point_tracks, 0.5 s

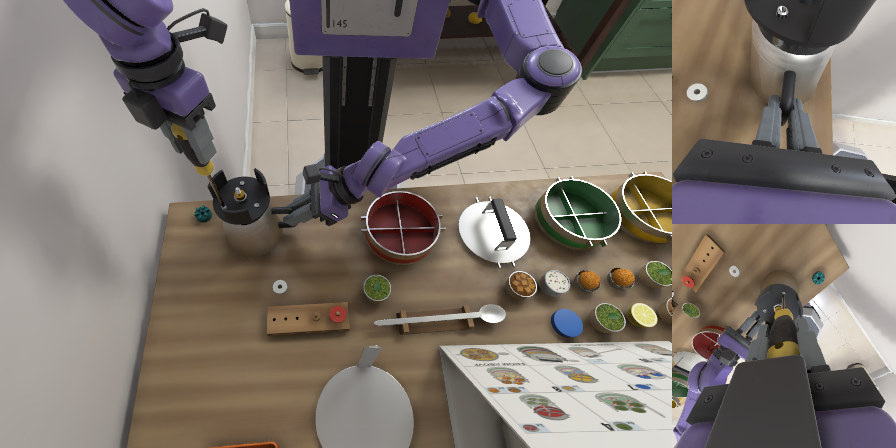R -202 -110 507, -1 50 87, -89 -41 23, 33. L -88 -19 716, -77 35 53, -6 -87 50, 14. Base. Camera 674, 1 -50 -87
0: (156.6, 72.3, 0.403)
1: (207.7, 152.1, 0.501)
2: (178.0, 138.7, 0.513)
10: (337.8, 189.5, 0.653)
11: (291.3, 206.5, 0.725)
12: (291.2, 220.9, 0.708)
base: (0.000, 0.000, 0.000)

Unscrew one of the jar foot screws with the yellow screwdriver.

0: (158.7, 76.5, 0.407)
1: (201.1, 147.6, 0.512)
2: (186.8, 149.0, 0.510)
10: (337.9, 189.5, 0.653)
11: (291.4, 209.3, 0.721)
12: (291.4, 217.9, 0.711)
